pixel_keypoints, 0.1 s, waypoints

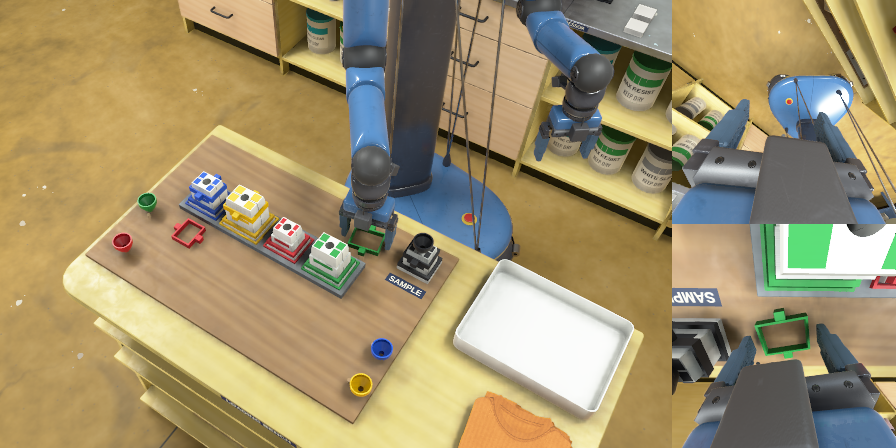R 67 24 1424, 0 60 80, -93 -30 22, 88. L 502 -160 1472, 1 60 80, -100 6 -4, 94. Base. Camera 1188, 0 -60 -80

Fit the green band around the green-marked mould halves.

R532468507549528508512511504 L738332499698394499748389500 B500500500
